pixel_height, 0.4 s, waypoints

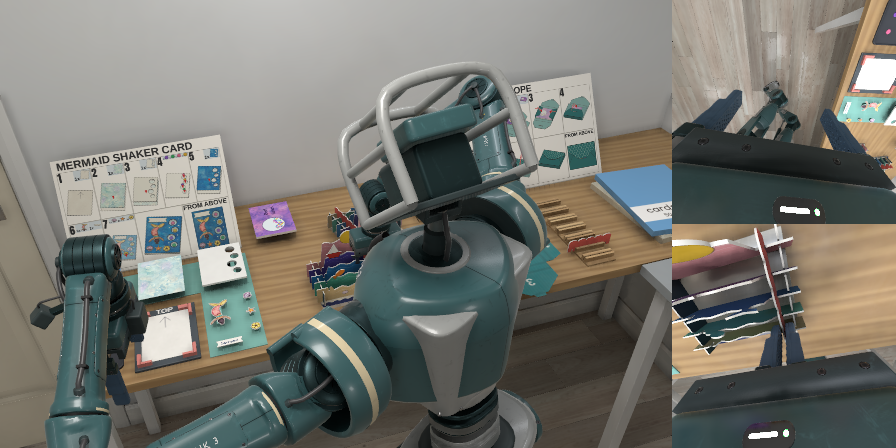R 55 940 1080, 0 100 0, 96 0 28, 7. L -342 705 610, 0 100 1, -9 -1 100, 110. Base. Camera 1005, -2 60 80, 100 4 0

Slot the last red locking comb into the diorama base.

R375266076501500500510 L128363300500500500500 B500500500
